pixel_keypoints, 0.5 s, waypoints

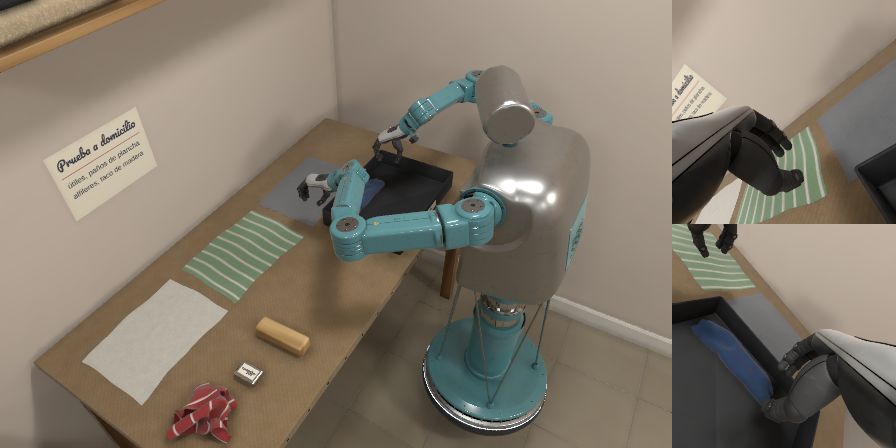R 182 -227 1744, 6 73 68, -92 -23 33, 47, tips 15 16 124, 21 77 125, 4 78 125. L -75 -81 1639, -22 62 75, 88 46 -12, 31, tips 15 -24 124, 21 -69 125, 4 -70 125. Base. Camera 2006, -6 -73 -68

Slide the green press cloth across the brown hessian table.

R552357500559403501544399499t499500500i500500500m500500500 L483423499483466500469455499t500500500i500500500m500500500 B520522500
